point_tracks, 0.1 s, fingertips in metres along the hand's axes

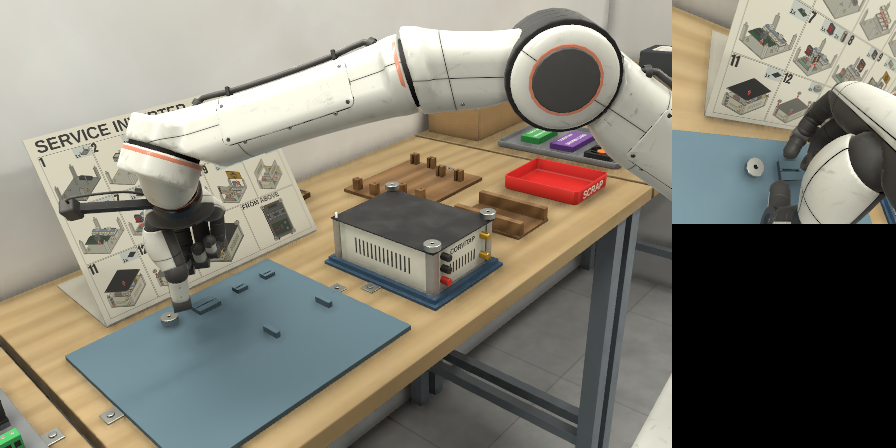R -221 104 928, 8 90 42, -25 -39 89, 17, tips 24 40 154, 24 93 157, 9 62 105, -14 57 94, -30 55 84. Base. Camera 512, -7 -90 -42
0: (165.3, 219.4, 0.877)
1: (181.4, 301.6, 0.912)
2: (180.5, 289.0, 0.944)
3 thumb: (0.024, 0.040, 0.154)
4 index: (0.024, 0.093, 0.157)
5 middle: (0.009, 0.062, 0.105)
6 ring: (-0.014, 0.057, 0.094)
7 little: (-0.030, 0.055, 0.084)
base: (0.000, 0.000, 0.000)

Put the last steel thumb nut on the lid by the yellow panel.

0: (161.6, 226.2, 0.882)
1: (177.8, 307.8, 0.916)
2: (177.0, 294.9, 0.949)
3 thumb: (0.024, 0.039, 0.155)
4 index: (0.024, 0.094, 0.157)
5 middle: (0.009, 0.062, 0.104)
6 ring: (-0.014, 0.057, 0.093)
